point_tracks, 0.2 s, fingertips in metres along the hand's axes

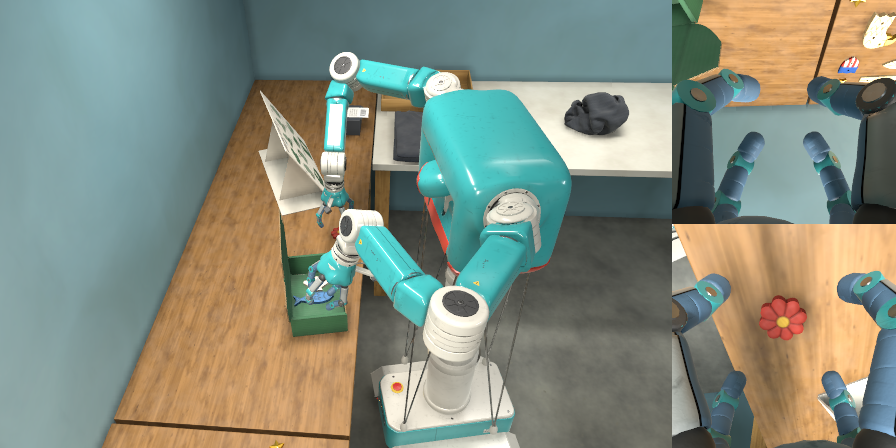R -1 -18 1771, 3 74 67, -52 -56 64, 89, tips 0 -51 123, 51 0 123, 0 51 123, -51 0 123. L -32 158 1222, -38 71 59, 62 67 -40, 46, tips 0 29 123, 30 0 123, 0 -30 123, -30 0 123. Base. Camera 2102, -4 -74 -67
0: (333.5, 187.7, 1.690)
1: (343.8, 226.9, 1.736)
2: (326.0, 207.9, 1.806)
3 thumb: (0.000, -0.051, 0.123)
4 index: (0.051, 0.000, 0.123)
5 middle: (0.000, 0.051, 0.123)
6 ring: (-0.051, 0.000, 0.123)
10: (341.7, 257.7, 1.151)
11: (329.5, 305.5, 1.208)
12: (311.2, 284.0, 1.235)
13 thumb: (0.000, 0.029, 0.123)
14 index: (0.030, 0.000, 0.123)
15 middle: (0.000, -0.030, 0.123)
16 ring: (-0.030, 0.000, 0.123)
base: (0.000, 0.000, 0.000)

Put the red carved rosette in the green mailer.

0: (334.7, 188.5, 1.707)
1: (344.9, 227.4, 1.752)
2: (327.1, 208.4, 1.823)
4 index: (0.052, 0.000, 0.123)
5 middle: (0.000, 0.052, 0.123)
6 ring: (-0.052, 0.000, 0.123)
10: (341.8, 257.4, 1.152)
11: (329.7, 305.2, 1.209)
12: (311.3, 283.6, 1.235)
13 thumb: (0.000, 0.029, 0.122)
